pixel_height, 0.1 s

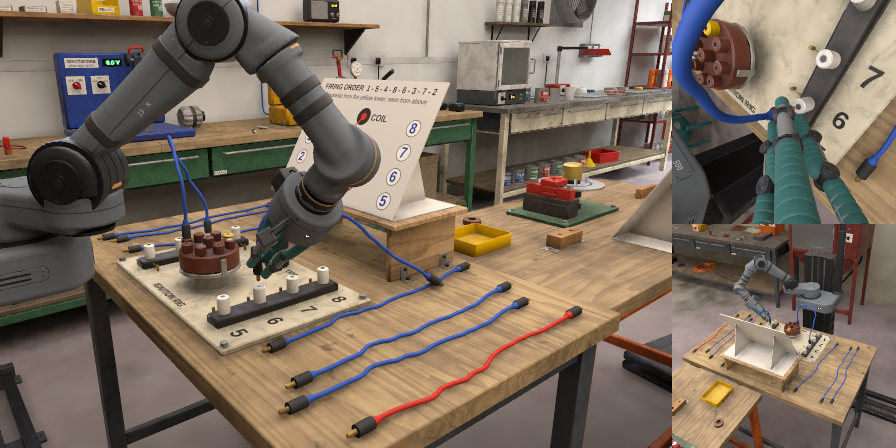R -129 338 895, -48 71 51, 87 35 34, 20. Base. Camera 446, 0 29 96, 100 1 0

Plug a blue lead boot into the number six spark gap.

R262266102500500500480
